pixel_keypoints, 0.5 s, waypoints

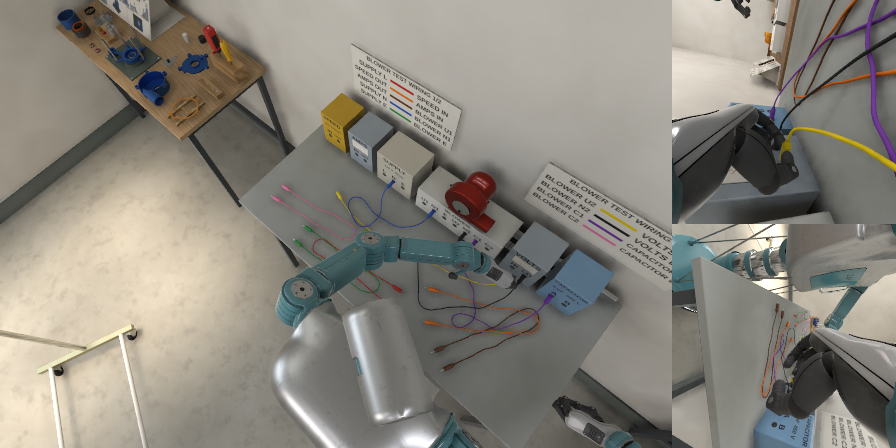R 630 471 1060, 29 -25 92, -94 -26 22, 13, tips 17 27 106, 18 66 108, 7 44 74. L 556 167 1303, 59 1 80, -66 -56 50, 3, tips 18 -34 107, 19 -58 108, 7 -45 62. Base. Camera 1358, -11 -41 -91

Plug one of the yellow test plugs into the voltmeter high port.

R748812500743767499726758501t500500500i499501500m500500500 L658580502667569498671574502t501492496i501509495m500500500 B500500500
